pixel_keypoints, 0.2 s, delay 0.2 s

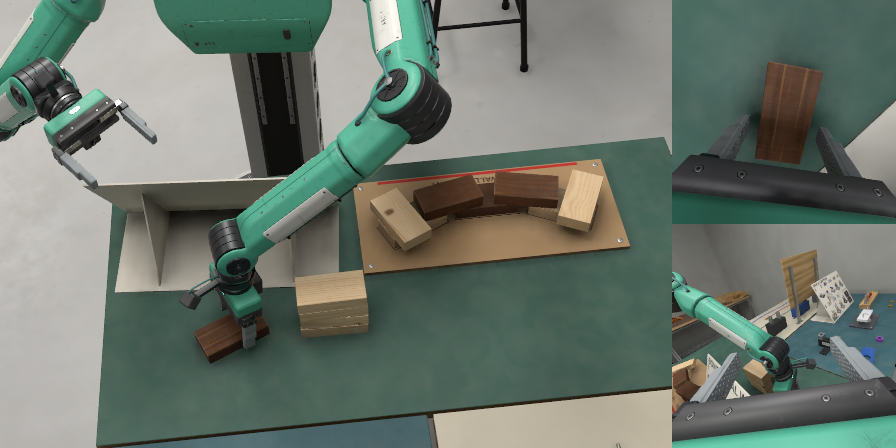R -340 -105 1560, 72 60 -34, -69 61 -39, 110. L -175 175 1754, -4 65 75, -50 -67 55, 82. Base. Camera 1516, -5 -61 -79

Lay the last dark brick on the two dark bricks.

R238336500316365500253436500 L400592508391625506414682509 B500500500
